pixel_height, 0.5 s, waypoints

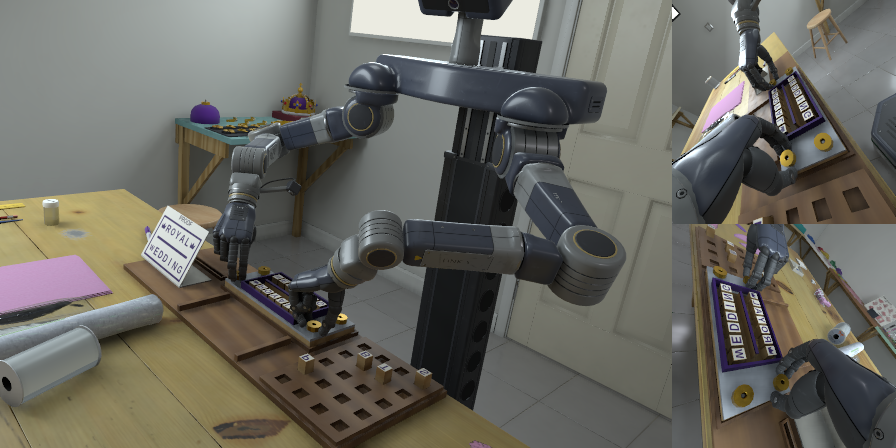R -148 479 1068, -1 100 -5, -4 -5 -100, 26, tips 16 27 124, 24 68 126, 6 68 125, -9 40 59, -21 39 54. L 13 478 878, -4 100 4, 74 6 -67, 26, tips 16 -27 124, 23 -69 126, 6 -68 125, -9 -41 58, -22 -40 53. Base. Camera 530, 3 32 95, 99 -10 0

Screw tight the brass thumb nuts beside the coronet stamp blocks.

R238271051500411500502t500499500i500499500m500500500r499501504l500500503 L314322051500412499501t500502501i500500500m500500500r499501505l501501505 B500500500
